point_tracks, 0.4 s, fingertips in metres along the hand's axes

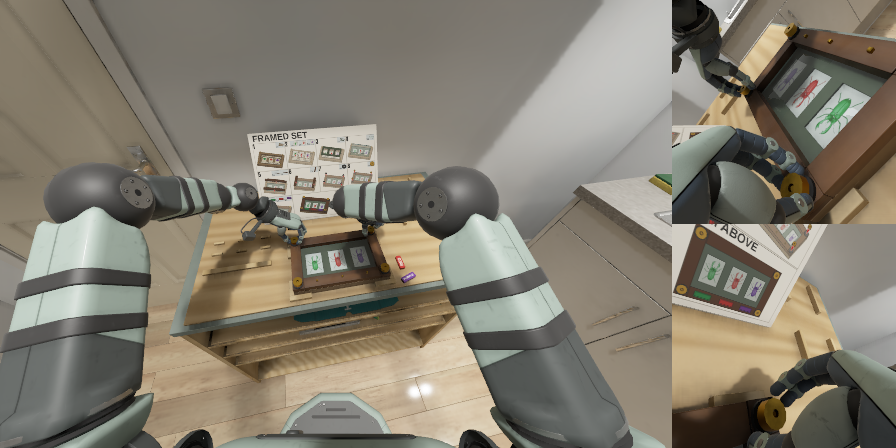R 109 16 714, 0 69 73, 65 -55 52, 33, tips 13 16 104, 20 62 105, 5 62 105, -8 34 55. L -130 49 684, 0 68 73, -98 15 -14, 13, tips 14 -27 103, 22 -52 105, 3 -54 105, -8 -34 51. Base. Head 0 47. Camera 1450, 0 -68 -74
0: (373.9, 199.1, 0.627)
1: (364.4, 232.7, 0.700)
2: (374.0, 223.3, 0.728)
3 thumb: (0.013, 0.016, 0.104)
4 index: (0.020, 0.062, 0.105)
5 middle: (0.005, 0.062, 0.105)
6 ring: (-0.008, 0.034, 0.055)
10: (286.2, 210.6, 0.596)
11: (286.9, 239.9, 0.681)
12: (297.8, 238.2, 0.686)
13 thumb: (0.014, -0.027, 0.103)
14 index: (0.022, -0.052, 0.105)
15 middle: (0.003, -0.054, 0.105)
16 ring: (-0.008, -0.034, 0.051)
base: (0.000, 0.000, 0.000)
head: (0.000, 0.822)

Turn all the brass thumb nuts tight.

0: (373.9, 199.1, 0.627)
1: (364.3, 232.8, 0.700)
2: (374.0, 223.3, 0.728)
3 thumb: (0.012, 0.016, 0.104)
10: (286.2, 210.1, 0.597)
11: (289.2, 238.4, 0.685)
12: (295.6, 238.9, 0.684)
13 thumb: (0.012, -0.037, 0.100)
14 index: (0.018, -0.045, 0.103)
15 middle: (0.005, -0.048, 0.103)
16 ring: (-0.008, -0.035, 0.048)
